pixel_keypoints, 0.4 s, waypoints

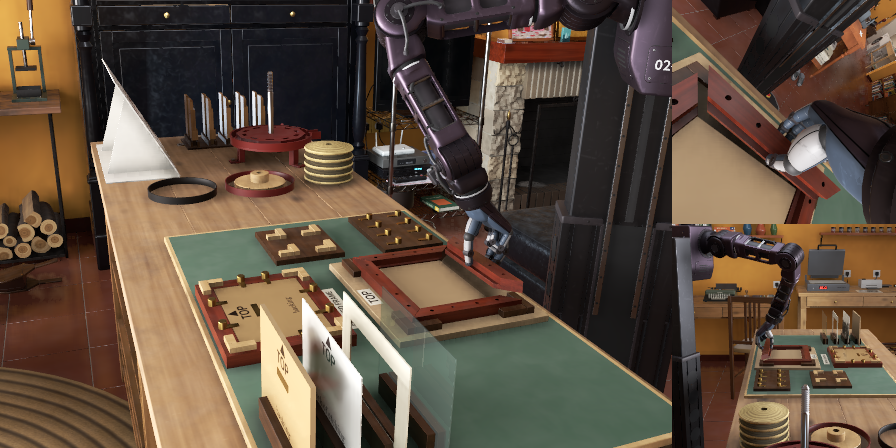R 256 66 1269, -18 96 20, 92 9 39, 23, tips 15 19 105, 21 55 106, 4 55 105, -8 36 47, -18 35 43. Base. Camera 568, 2 -94 -35

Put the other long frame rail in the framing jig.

R657454505636550503648553498t500519494i499491498m500494498r500500500l500500500 B500500500
